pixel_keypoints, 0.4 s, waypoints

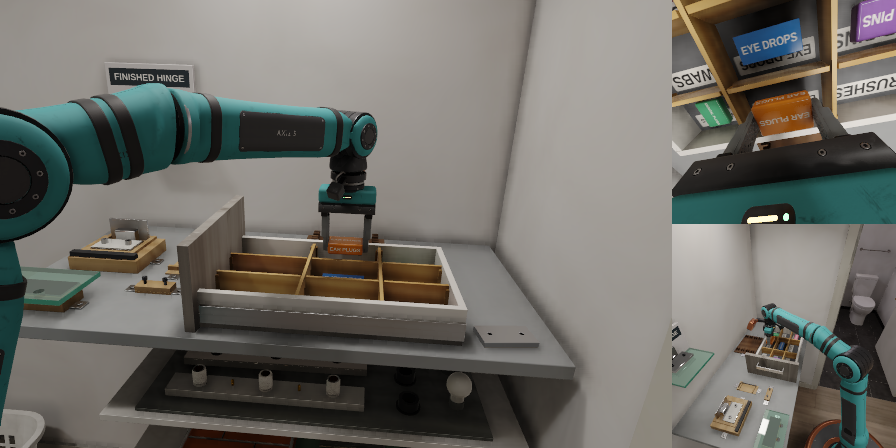R 20 42 870, -3 95 32, -100 -5 6, 70. Base. Camera 398, 3 -95 -32

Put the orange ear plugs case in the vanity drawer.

R510474516527558515488555515 B500500500
